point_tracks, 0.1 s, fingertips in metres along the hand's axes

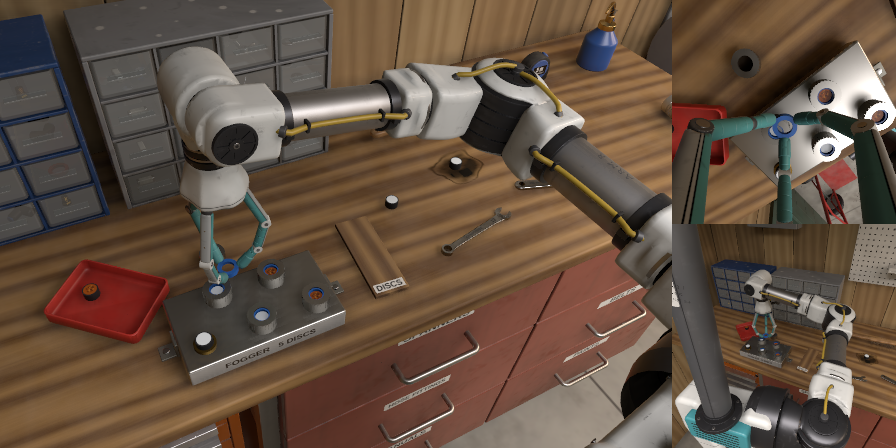R -157 59 818, -4 69 72, 75 50 -43, 25, tips 0 -18 199, 17 10 199, -16 10 199. Camera 725, 4 -69 -72
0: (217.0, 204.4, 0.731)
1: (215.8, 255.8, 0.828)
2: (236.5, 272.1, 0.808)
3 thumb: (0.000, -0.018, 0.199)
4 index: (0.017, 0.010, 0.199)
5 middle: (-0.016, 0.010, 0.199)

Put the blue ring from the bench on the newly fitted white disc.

0: (197.7, 239.4, 0.690)
1: (202.3, 292.4, 0.783)
2: (216.5, 304.3, 0.770)
3 thumb: (0.000, -0.011, 0.197)
4 index: (0.007, 0.004, 0.196)
5 middle: (-0.007, 0.005, 0.196)
